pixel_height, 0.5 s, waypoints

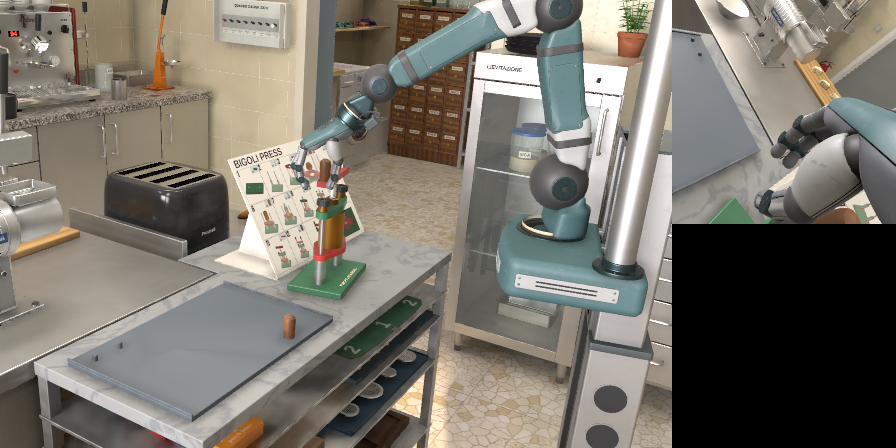R -16 396 1391, 0 100 0, -100 0 8, 35, tips 15 22 124, 24 71 125, 6 72 125. Base. Camera 670, 2 33 94, 100 -6 0

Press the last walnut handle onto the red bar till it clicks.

R294271135499468501501t500500500i500501500m500501500 B500500500
